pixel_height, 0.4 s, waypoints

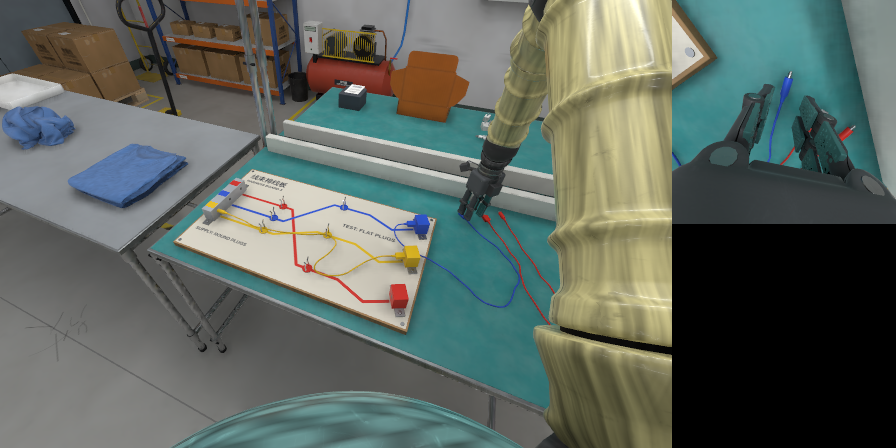R 429 630 685, -1 100 1, 93 0 37, 36. Camera 661, 0 71 70, 100 0 0

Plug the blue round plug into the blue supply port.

R469210025500500500490
